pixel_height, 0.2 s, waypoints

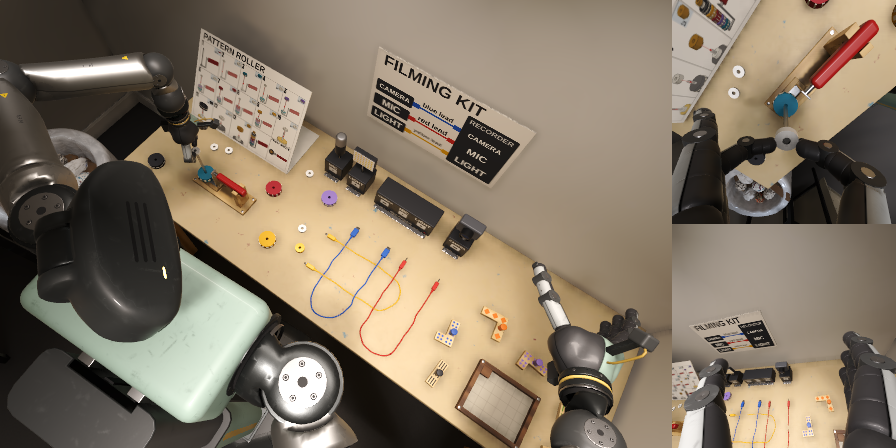R 406 617 147, 39 39 83, 85 20 -49, 126, tips 0 -75 145, 23 74 147, 0 74 147, -23 74 147. L -369 1045 677, 0 100 0, 5 0 -100, 19, tips 0 22 129, 23 -85 143, 0 -15 131, -23 -84 143. Base. Camera 1217, 4 92 39, 100 -4 0

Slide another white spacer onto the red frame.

R579297600500500500500 L194151166500500493485t500495497i500495497m500508496r500495496 B500500500
